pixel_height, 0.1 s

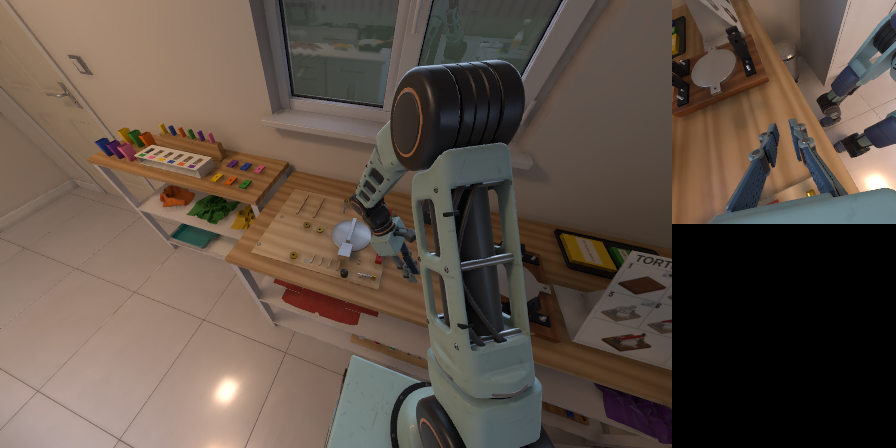R 230 605 337, 55 78 -30, -49 0 -87, 21. Base. Camera 730, 0 75 66, 100 0 0

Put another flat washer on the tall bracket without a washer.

R393268119497480492500 B500500500
